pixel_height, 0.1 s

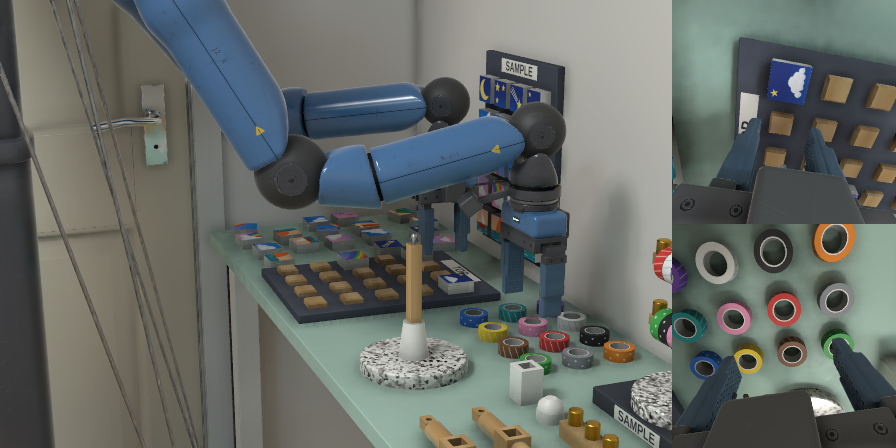R 254 491 1423, 0 100 0, 32 0 -95, 94. L 162 494 1680, 1 100 0, -96 1 -27, 46. Base. Camera 568, 0 26 96, 100 1 0

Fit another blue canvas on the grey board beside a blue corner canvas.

R530294078500500500500 L428235073500501500500 B500500500
